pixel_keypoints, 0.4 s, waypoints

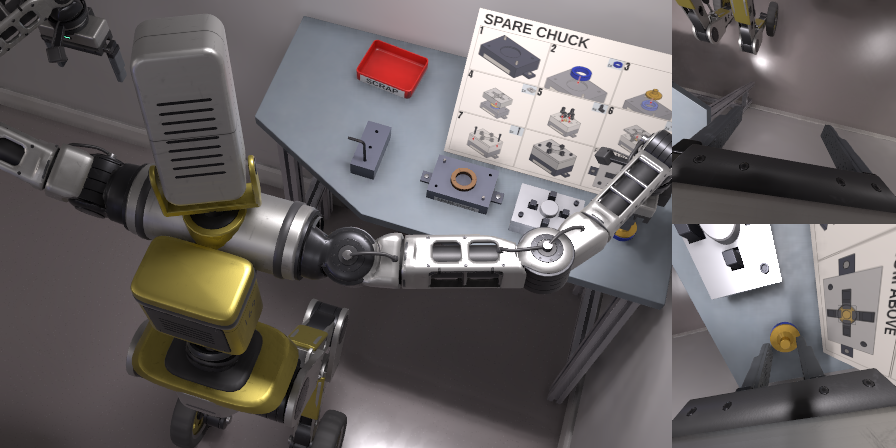R 545 -18 1525, 2 47 88, 34 -83 44, 34. L -449 -289 1497, 2 47 88, -95 -26 17, 110. Base. Camera 1408, -2 -47 -88

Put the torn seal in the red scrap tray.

R765400488745475487752430491 L236197500 B500500500
